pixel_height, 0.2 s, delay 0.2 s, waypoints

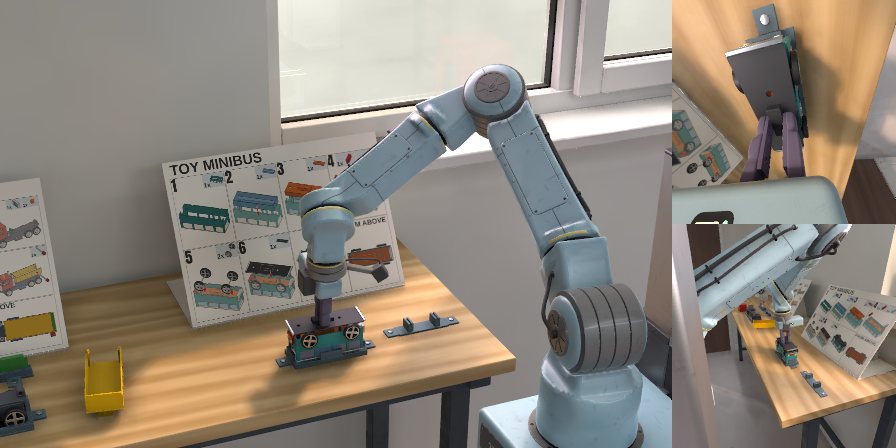R -25 937 1612, -4 100 8, 34 9 -93, 12. Camera 1016, 0 43 90, 100 0 0

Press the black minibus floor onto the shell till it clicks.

R323318076491500496488
